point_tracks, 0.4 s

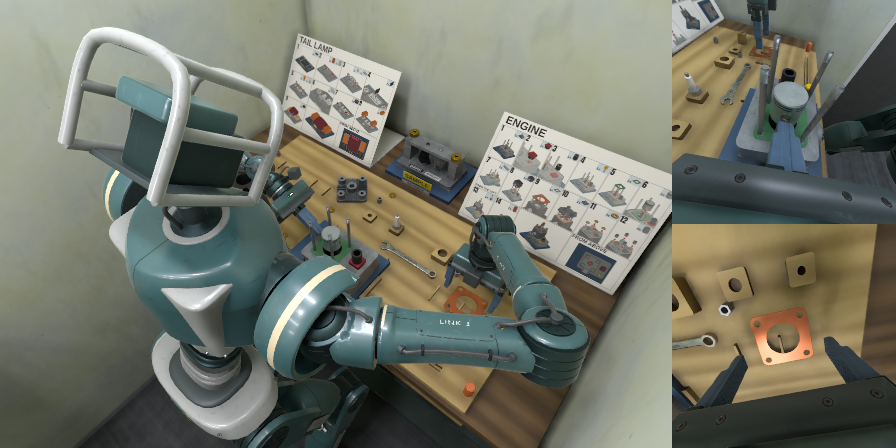R 307 161 985, -2 71 70, 77 46 -45, 100. L -46 14 1066, 68 73 0, -66 61 -45, 0. Base. Camera 947, -7 -64 -77
0: (482.3, 259.2, 0.900)
1: (445.7, 279.6, 1.012)
2: (493.0, 307.5, 0.958)
10: (283.6, 193.3, 1.066)
11: (313.8, 231.2, 1.061)
12: (319.2, 226.3, 1.070)
base: (0.000, 0.000, 0.000)

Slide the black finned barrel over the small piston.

0: (482.2, 259.2, 0.900)
1: (445.6, 279.6, 1.011)
2: (492.9, 307.5, 0.958)
10: (275.6, 186.1, 1.069)
11: (305.6, 223.9, 1.064)
12: (311.1, 219.0, 1.073)
